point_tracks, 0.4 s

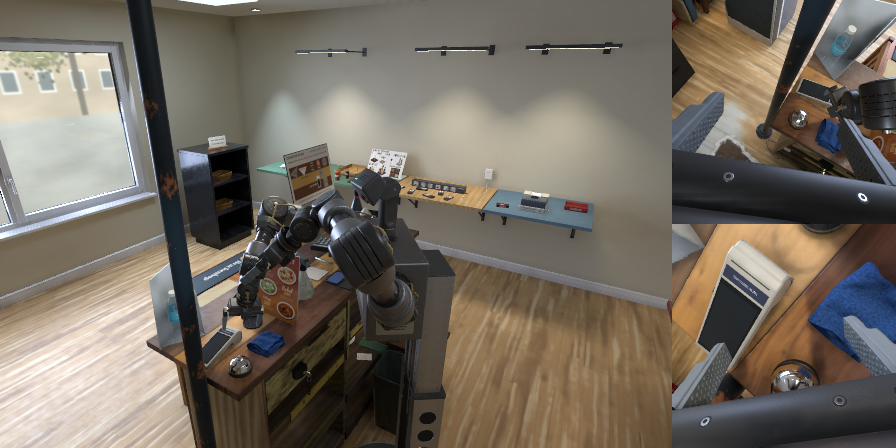R -347 368 1425, -25 81 53, 91 2 41, 110. L -218 121 1050, -70 58 42, 23 -37 90, 110. Base. Camera 1001, 0 -92 -38
0: (244.6, 300.5, 1.362)
1: (222.1, 325.1, 1.399)
2: (258.0, 322.0, 1.452)
10: (282.9, 243.0, 1.000)
11: (263.8, 257.0, 1.109)
12: (243.7, 280.0, 0.992)
base: (0.000, 0.000, 0.000)

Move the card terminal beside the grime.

0: (231.4, 298.7, 1.361)
1: (211.7, 322.8, 1.408)
2: (248.1, 325.5, 1.427)
